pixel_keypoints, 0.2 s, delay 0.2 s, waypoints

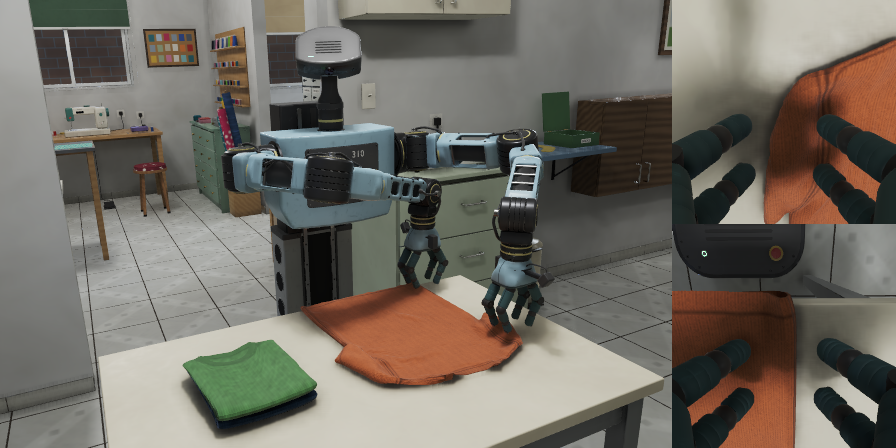R 214 135 1376, 3 96 27, 90 -15 41, 41, tips 18 -28 131, 19 29 131, -19 28 131, -19 -29 131. L 357 193 1127, 3 96 27, -89 15 -43, 40, tips 19 28 131, 19 -28 131, -19 -28 131, -19 28 131. Base. Camera 548, -4 -96 -27

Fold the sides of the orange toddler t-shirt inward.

R585523504575594505594588503t500500500i500500500m500500500r500500500 L676575504660662503684651505t500500500i500500500m500500500r500500500 B500500500
